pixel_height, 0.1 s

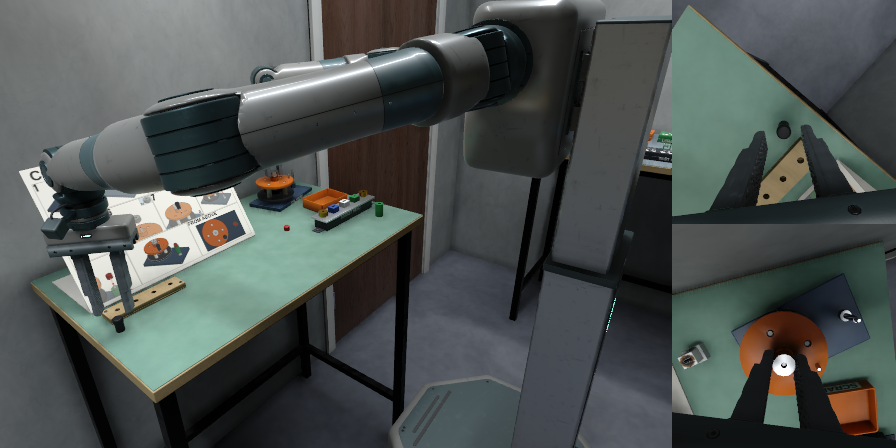R -198 413 1260, 0 100 0, 88 0 47, 25. L -414 459 660, 0 100 0, -99 0 -15, 41. Base. Camera 514, -1 43 90, 100 3 0

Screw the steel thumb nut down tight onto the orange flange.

R273170099500572500476 L113304055 B500500500
